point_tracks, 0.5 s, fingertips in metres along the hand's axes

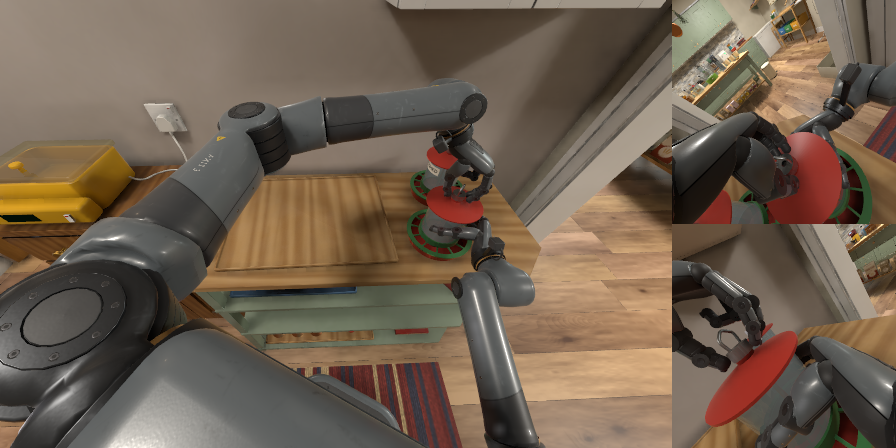R 307 -16 618, -58 -42 70, 80 -45 39, 96, tips 17 -16 120, 29 105 124, 6 99 125, -17 98 122. L 301 -74 552, -1 65 76, -97 -20 16, 33, tips 17 -21 123, 26 -71 124, 6 -71 124, -13 -41 61. Base. Head 25 49. Camera 1311, 0 -65 -76
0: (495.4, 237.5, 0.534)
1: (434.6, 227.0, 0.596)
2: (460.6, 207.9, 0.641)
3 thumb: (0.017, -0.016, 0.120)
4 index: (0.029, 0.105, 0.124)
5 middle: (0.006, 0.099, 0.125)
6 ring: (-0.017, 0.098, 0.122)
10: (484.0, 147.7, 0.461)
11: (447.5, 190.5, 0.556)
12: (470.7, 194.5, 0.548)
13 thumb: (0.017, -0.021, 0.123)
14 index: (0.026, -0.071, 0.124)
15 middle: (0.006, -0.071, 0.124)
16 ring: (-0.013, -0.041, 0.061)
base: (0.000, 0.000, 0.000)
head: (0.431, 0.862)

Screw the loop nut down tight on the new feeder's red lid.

0: (494.8, 238.4, 0.536)
1: (435.2, 227.0, 0.599)
2: (459.2, 209.5, 0.641)
3 thumb: (0.015, 0.000, 0.123)
4 index: (0.030, 0.088, 0.128)
5 middle: (0.007, 0.097, 0.125)
6 ring: (-0.018, 0.097, 0.122)
10: (483.8, 148.2, 0.462)
11: (452.9, 197.7, 0.541)
12: (465.7, 188.6, 0.563)
14 index: (0.026, -0.072, 0.124)
15 middle: (0.006, -0.072, 0.124)
16 ring: (-0.013, -0.040, 0.066)
